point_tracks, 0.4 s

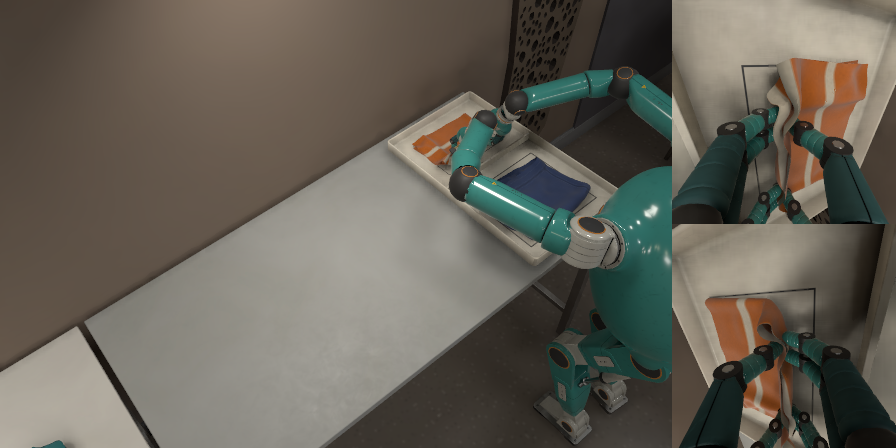R 497 -288 2172, -19 31 93, 55 82 -16, 0, tips 0 -9 146, 12 6 147, -12 7 147. L 393 -226 2135, -18 31 94, -55 -82 17, 0, tips 0 9 147, 12 -7 148, -12 -7 147. Base. Camera 2367, -7 -63 -77
0: (500.1, 119.4, 2.061)
1: (483.1, 133.6, 2.174)
2: (486.6, 138.4, 2.171)
3: (0.000, -0.009, 0.146)
4: (0.012, 0.006, 0.147)
5: (-0.012, 0.007, 0.147)
10: (469.3, 137.9, 2.023)
11: (454.0, 151.2, 2.137)
12: (457.5, 156.2, 2.133)
13: (0.000, 0.009, 0.147)
14: (0.012, -0.007, 0.148)
15: (-0.012, -0.007, 0.147)
base: (0.000, 0.000, 0.000)

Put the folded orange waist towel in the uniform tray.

0: (500.5, 119.4, 2.061)
1: (482.7, 133.1, 2.175)
2: (489.1, 141.3, 2.168)
3: (0.000, -0.016, 0.146)
4: (0.012, 0.015, 0.147)
5: (-0.012, 0.015, 0.147)
10: (469.3, 138.3, 2.022)
11: (453.8, 151.3, 2.137)
12: (460.0, 159.5, 2.130)
13: (0.000, 0.016, 0.145)
14: (0.012, -0.014, 0.146)
15: (-0.012, -0.014, 0.147)
